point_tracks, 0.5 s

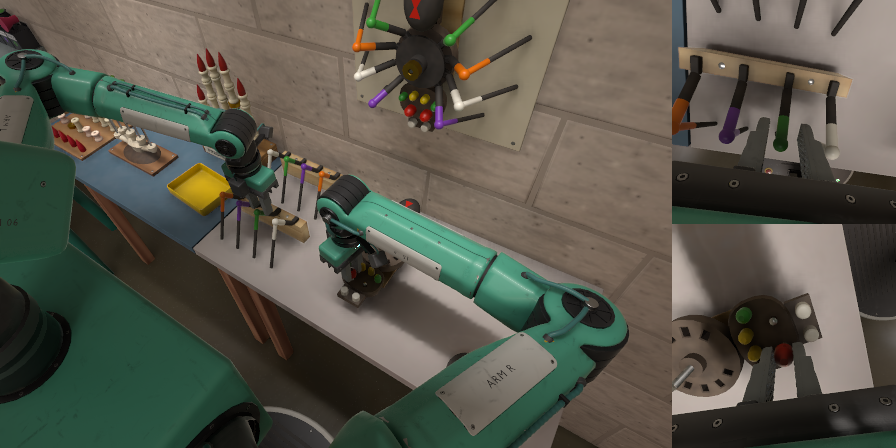R 32 96 851, 8 64 76, -71 58 -41, 19. L -170 -41 938, 10 61 78, 82 40 -42, 30. Base. Camera 801, -8 -64 -76
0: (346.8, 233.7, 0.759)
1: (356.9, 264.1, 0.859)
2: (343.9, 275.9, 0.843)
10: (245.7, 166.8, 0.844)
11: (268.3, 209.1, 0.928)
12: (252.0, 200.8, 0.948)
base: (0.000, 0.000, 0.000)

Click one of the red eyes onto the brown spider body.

0: (347.5, 237.4, 0.765)
1: (354.4, 269.9, 0.861)
2: (347.7, 276.0, 0.853)
